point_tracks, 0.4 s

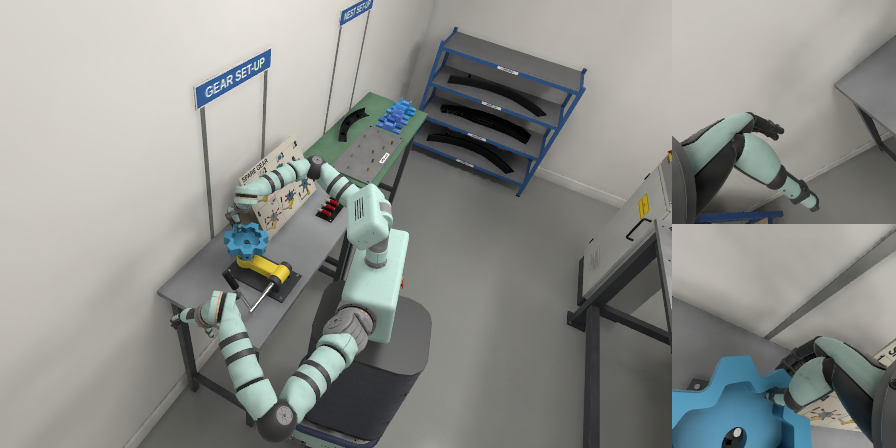R -372 12 1539, 0 83 56, -63 -43 64, 21, tips 13 22 105, 17 55 105, 4 55 105. L -393 292 1139, -15 70 70, 96 28 -8, 81, tips 13 10 103, 18 -89 104, 3 -89 105. Base. Camera 1301, 15 -70 -69
0: (231.0, 198.7, 1.472)
1: (238.2, 228.7, 1.526)
2: (233.1, 223.9, 1.552)
3: (0.013, 0.022, 0.105)
4: (0.017, 0.055, 0.105)
5: (0.004, 0.055, 0.105)
10: (189.0, 303.7, 1.056)
11: (210.1, 333.7, 1.135)
12: (176.4, 322.7, 1.143)
13: (0.013, 0.010, 0.103)
14: (0.018, -0.089, 0.104)
15: (0.003, -0.089, 0.105)
base: (0.000, 0.000, 0.000)

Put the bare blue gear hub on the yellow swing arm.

0: (230.0, 201.1, 1.487)
1: (237.3, 229.8, 1.546)
2: (234.0, 226.9, 1.562)
3: (0.015, 0.049, 0.094)
4: (0.017, 0.038, 0.099)
5: (0.004, 0.047, 0.102)
10: (189.1, 303.6, 1.056)
11: (210.1, 333.6, 1.135)
12: (176.4, 322.7, 1.143)
